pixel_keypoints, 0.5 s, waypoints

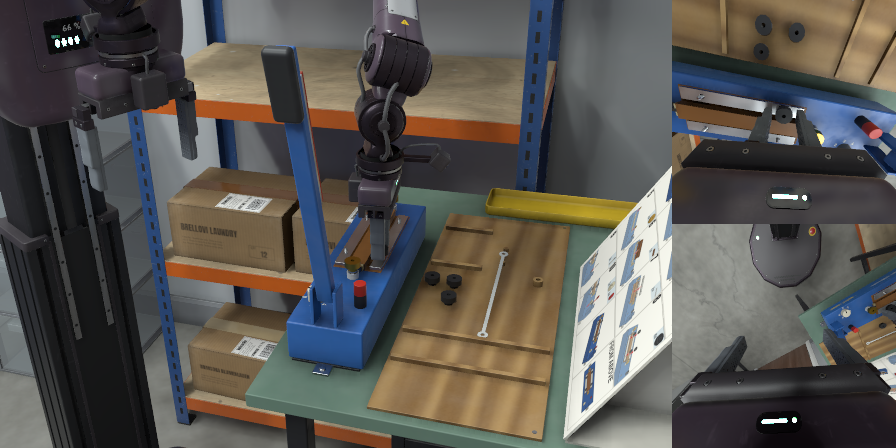R -221 -71 914, 3 89 46, 72 -34 60, 110. L 68 32 1208, 3 89 46, -21 46 -86, 34. Base. Camera 676, -3 -89 -46

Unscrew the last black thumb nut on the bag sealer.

R295257500259433500356385500 L543422500526533516560526484
